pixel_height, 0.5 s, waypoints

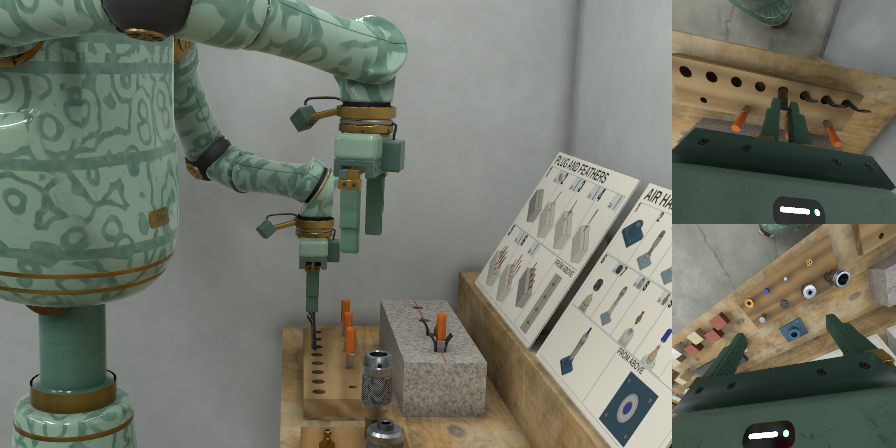R 37 204 1094, 0 100 0, 26 0 96, 110. L -30 420 1571, 0 100 0, -1 0 100, 12. Base. Camera 548, 0 17 98, 100 -3 0

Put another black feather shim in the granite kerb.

R361232344 L332265193497585498488 B500500500
